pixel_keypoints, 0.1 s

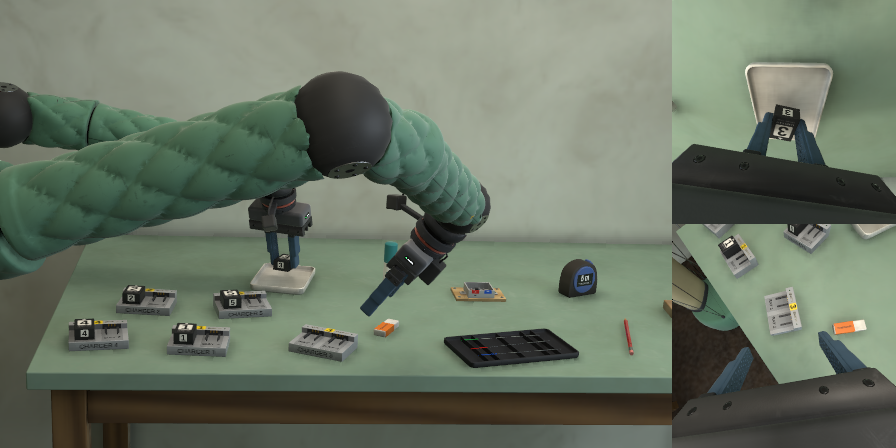R 71 117 1789, -57 70 42, 37 -24 90, 92. L -99 68 2157, 7 85 51, -93 -14 35, 31. Camera 703, 4 -96 -27

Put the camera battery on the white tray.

R588530500 L442478502438556500458561502
